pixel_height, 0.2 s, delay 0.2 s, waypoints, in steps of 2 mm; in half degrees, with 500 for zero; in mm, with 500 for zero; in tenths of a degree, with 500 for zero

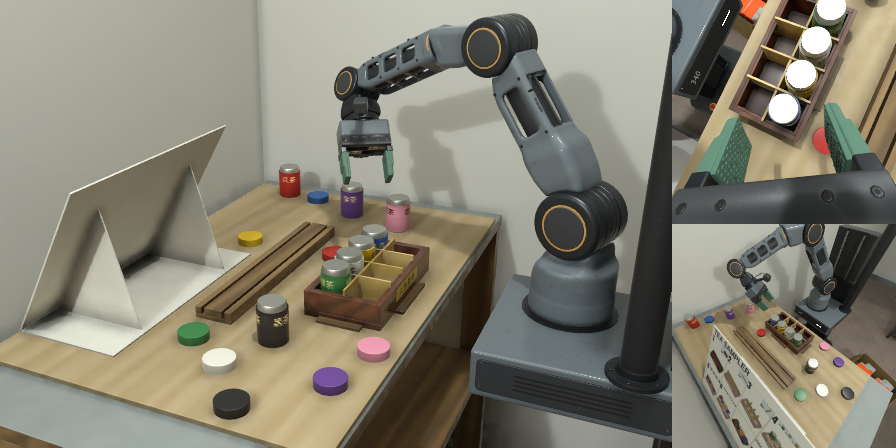R 58 454 1366, 9 74 -67, -99 -1 -15, 70. Base. Camera 1444, 0 38 93, 100 0 0

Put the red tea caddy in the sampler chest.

R373167491512435505500 B500500500
